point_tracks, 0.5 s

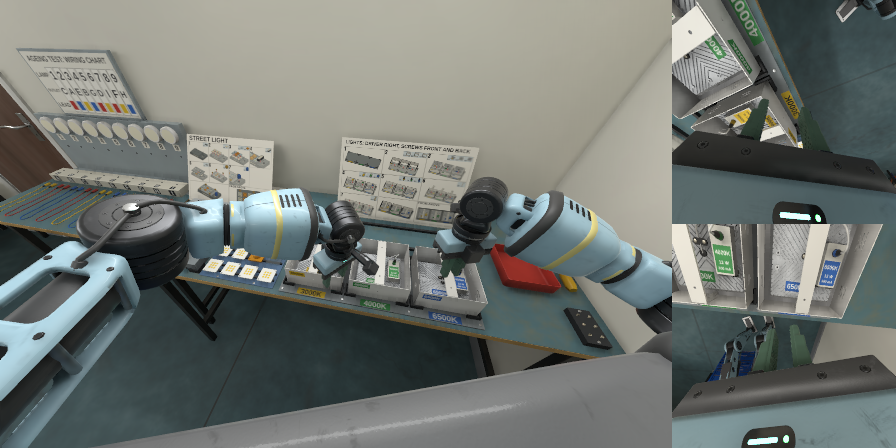R 283 116 555, 1 78 63, 99 -10 10, 18. L -5 141 597, -9 68 73, -77 41 -49, 42. Base. Head -8 42. Camera 639, 0 -74 -67
0: (466.2, 233.6, 0.480)
1: (442.0, 270.9, 0.554)
2: (456.4, 269.0, 0.557)
10: (337.7, 249.1, 0.510)
11: (323.9, 282.4, 0.581)
12: (342.0, 270.0, 0.612)
base: (0.000, 0.000, 0.000)
head: (-0.140, 0.732)

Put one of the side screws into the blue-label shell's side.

0: (510.4, 249.1, 0.503)
1: (486.0, 288.0, 0.563)
2: (498.7, 286.0, 0.567)
10: (337.7, 249.2, 0.510)
11: (323.9, 282.5, 0.581)
12: (342.0, 270.0, 0.612)
head: (-0.141, 0.730)
